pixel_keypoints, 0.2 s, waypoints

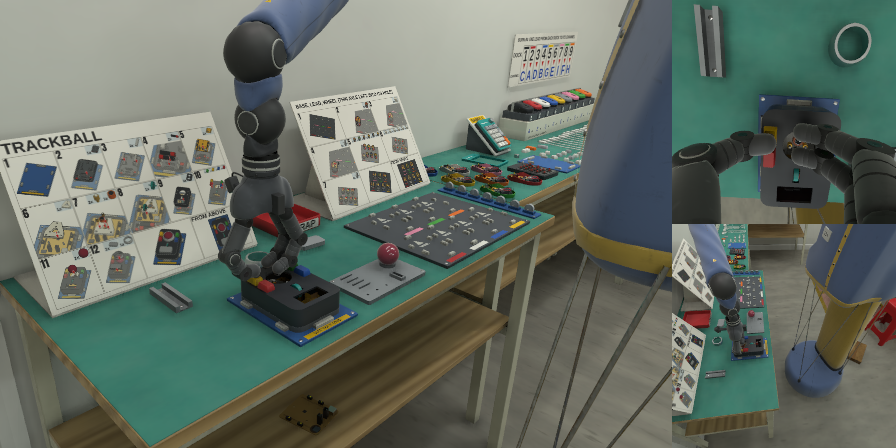R -124 83 926, -3 92 38, 70 -25 67, 18, tips 0 -21 157, 15 20 161, -15 20 161. Camera 483, 3 -92 -38

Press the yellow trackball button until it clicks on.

R426479503417582501437571505t500500501i500500500m500500500
